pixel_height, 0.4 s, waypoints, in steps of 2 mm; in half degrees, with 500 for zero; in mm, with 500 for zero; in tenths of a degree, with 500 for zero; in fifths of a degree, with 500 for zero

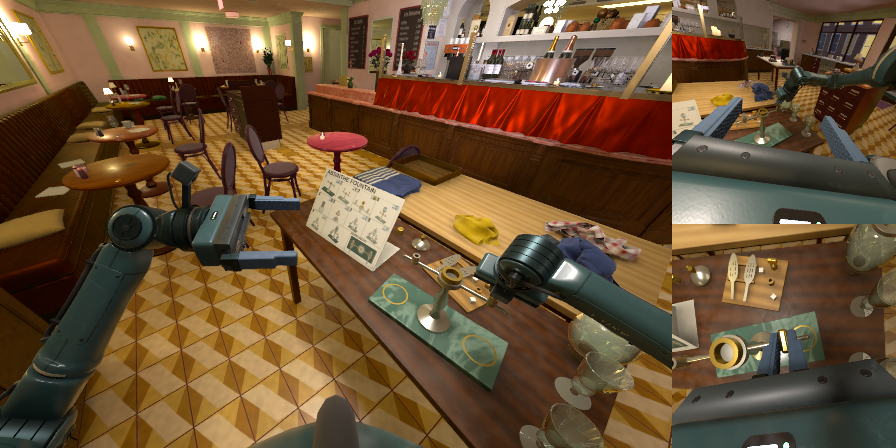R 373 430 336, 35 85 38, 72 1 -69, 11. L -69 214 285, 99 7 9, 9 11 -99, 110. Base. Head 0 36. Camera 1439, 0 59 81, 100 0 0

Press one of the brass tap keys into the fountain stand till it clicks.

R498290503498500501489 L291226612500500500500 B500500500
